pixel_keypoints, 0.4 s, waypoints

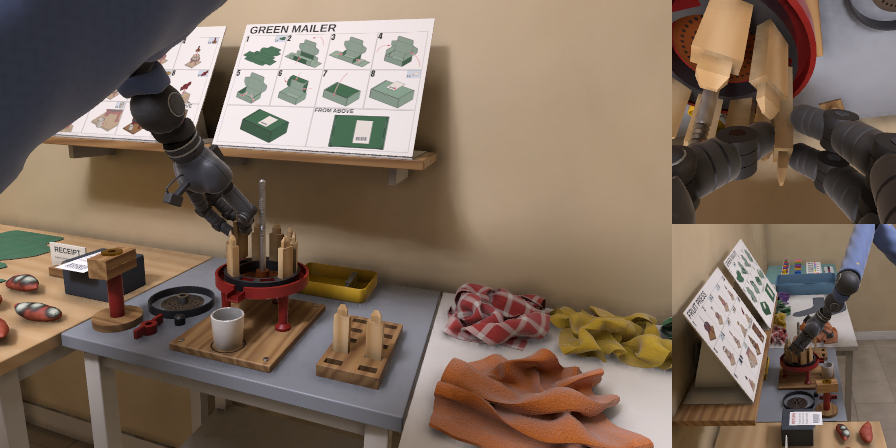R -187 0 846, 30 66 69, -82 -18 54, 7, tips 0 -16 176, 15 13 178, -15 13 178. Base. Camera 395, 3 -97 -24

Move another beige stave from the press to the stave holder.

R371375516401455512392454505t500514494i500490496m500489496 B500500500
